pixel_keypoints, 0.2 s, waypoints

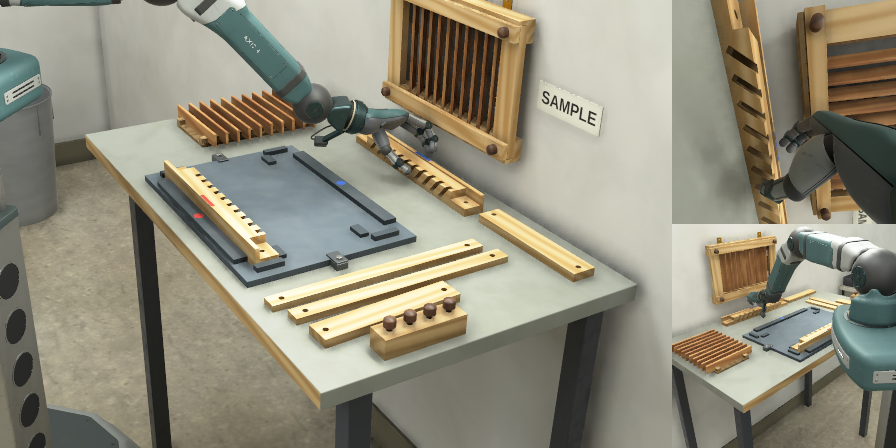R 158 -129 1854, 64 77 6, 67 -59 44, 56, tips 15 11 124, 21 82 125, 4 82 125. Base. Camera 763, 1 -89 -46

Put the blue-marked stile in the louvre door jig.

R540333502567420503590389501t500500500i500500500m500500500 B500500500
